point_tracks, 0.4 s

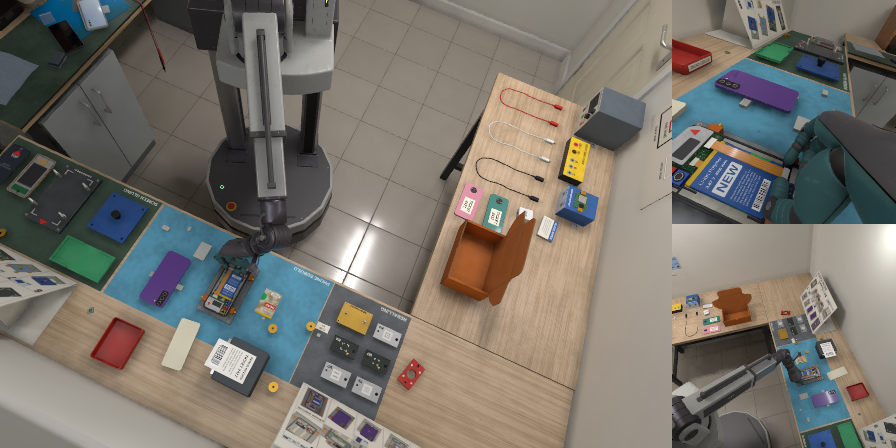R -316 139 1267, -23 71 67, -90 -41 12, 4, tips 18 31 104, 18 64 105, 6 36 87, -8 32 79, -18 32 70. Base. Camera 1272, 11 -40 -91
0: (232.8, 242.3, 1.188)
1: (233.5, 271.1, 1.266)
2: (226.4, 267.7, 1.269)
3: (0.018, 0.031, 0.104)
4: (0.018, 0.064, 0.105)
5: (0.006, 0.036, 0.087)
6: (-0.008, 0.032, 0.079)
7: (-0.018, 0.032, 0.070)
base: (0.000, 0.000, 0.000)

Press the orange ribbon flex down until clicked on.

0: (229.8, 242.6, 1.159)
1: (230.8, 270.8, 1.241)
2: (223.5, 267.3, 1.243)
3: (0.018, 0.030, 0.104)
5: (0.006, 0.036, 0.086)
6: (-0.008, 0.031, 0.078)
7: (-0.018, 0.032, 0.071)
